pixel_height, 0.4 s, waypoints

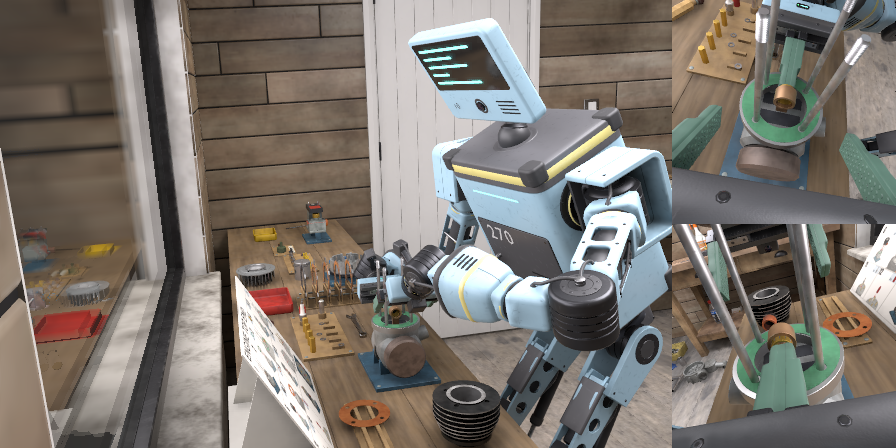R 102 529 1365, 18 19 -96, -98 0 -19, 0. L 121 484 1272, -15 62 77, 98 1 19, 110. Base. Camera 672, -1 23 97, 100 6 0

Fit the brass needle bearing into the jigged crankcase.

R389298155500500500501 L399286237 B500500500
